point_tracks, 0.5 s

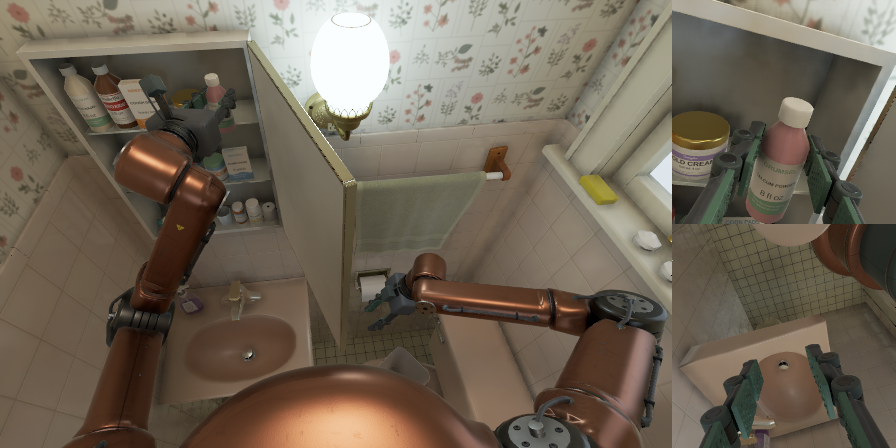R 108 271 972, -43 59 69, 11 79 -60, 46. L -237 -250 659, 6 -66 75, 100 5 -4, 40. Camera 1596, 0 -62 -78
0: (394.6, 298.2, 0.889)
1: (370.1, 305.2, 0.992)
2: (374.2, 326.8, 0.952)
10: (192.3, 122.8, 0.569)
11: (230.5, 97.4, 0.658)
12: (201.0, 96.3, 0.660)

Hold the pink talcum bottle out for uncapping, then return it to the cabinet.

10: (209.4, 191.5, 0.609)
11: (230.0, 162.7, 0.706)
12: (219.8, 162.1, 0.705)
